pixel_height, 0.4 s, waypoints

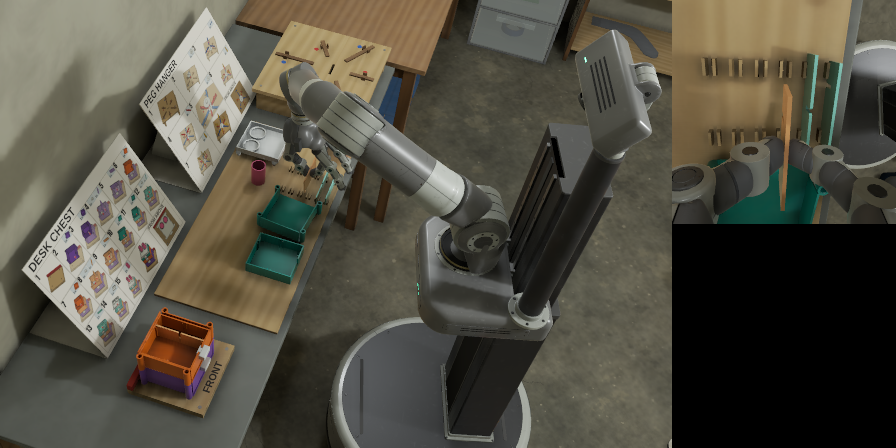R 73 1516 1423, 14 99 -5, 94 -15 -29, 0, tips 0 -10 174, 30 99 174, 0 9 177, -30 96 176. Base. Camera 1608, 7 77 63, 100 -9 0

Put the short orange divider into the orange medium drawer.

R293181129500500500500t500531481i500495502m500453465r500499500 B500500500
